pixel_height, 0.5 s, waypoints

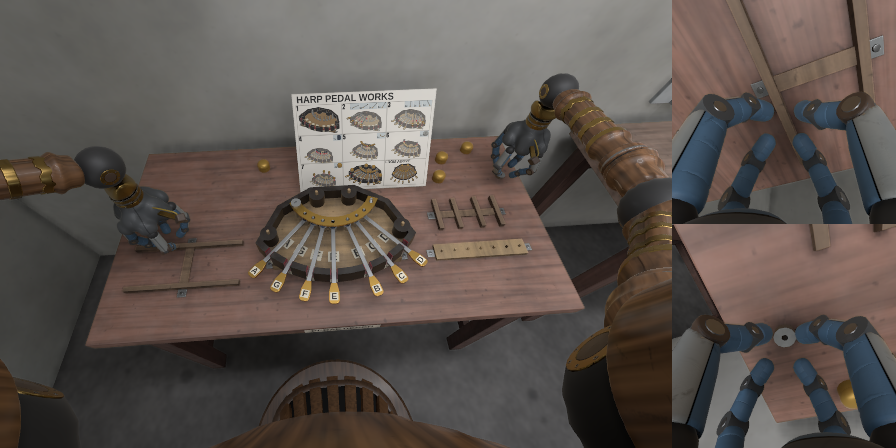R 560 769 695, 0 100 0, -55 0 83, 42, tips 0 -31 179, 31 0 178, 0 30 179, -31 0 179. L -460 740 414, 1 100 0, 48 0 -88, 38, tips 0 29 179, 29 0 179, -1 -29 178, -28 0 179. Base. Head -4 58. Camera 818, 0 85 53, 100 0 0

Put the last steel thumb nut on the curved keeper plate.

R500173017500499499501t500500500i500500500m500500500r499500501 L167236078t500499500i500499500m501500500r500501499 B500500500
